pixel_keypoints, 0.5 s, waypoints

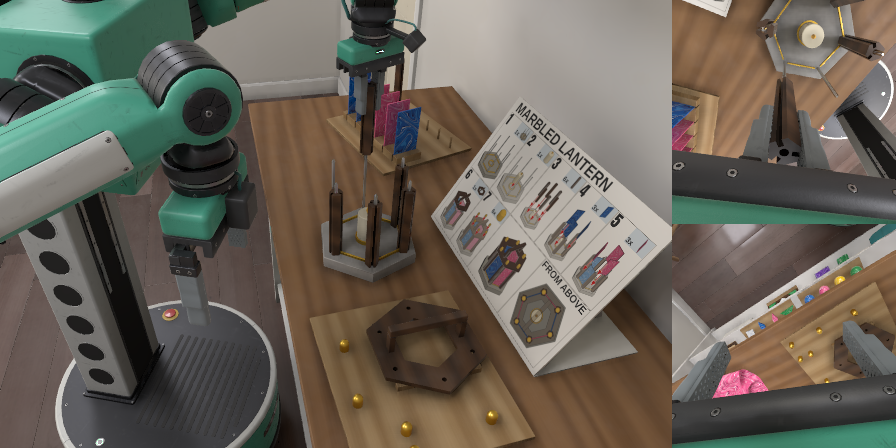R -125 52 602, -1 78 63, 18 -62 77, 110. L 58 -215 1010, -1 78 63, -83 35 -44, 22. Base. Camera 740, 1 -78 -63

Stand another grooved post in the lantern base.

R368433500361637500403514500 L531300562525389562533385552 B500500500
